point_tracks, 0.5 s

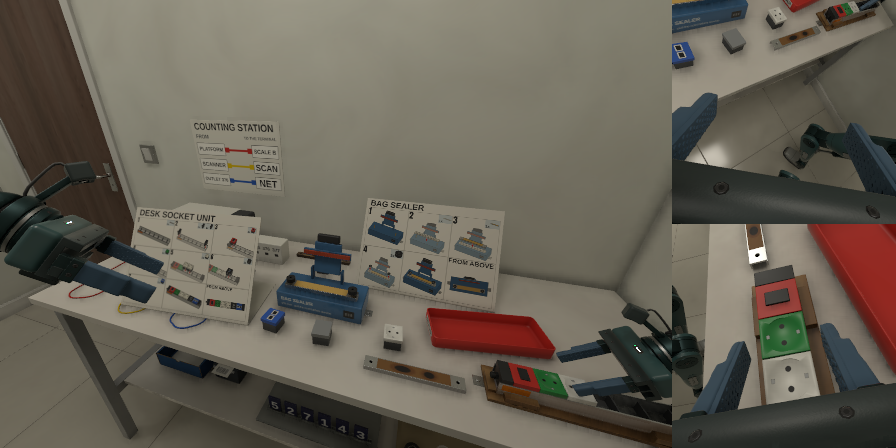R 461 287 520, -74 48 48, 30 -41 86, 62. L -263 74 374, 72 51 47, 48 13 -87, 110. Base. Camera 563, 0 -91 -41
0: (652.9, 356.0, 0.463)
1: (583.0, 391.1, 0.485)
2: (563.1, 353.6, 0.556)
10: (40.9, 233.4, 0.318)
11: (139.7, 292.2, 0.318)
12: (152.3, 263.8, 0.431)
base: (0.000, 0.000, 0.000)

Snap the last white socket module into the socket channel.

0: (572.9, 328.1, 0.505)
1: (513.5, 363.4, 0.524)
2: (501.9, 331.7, 0.596)
10: (40.9, 233.5, 0.318)
11: (139.7, 292.3, 0.318)
12: (152.2, 263.8, 0.431)
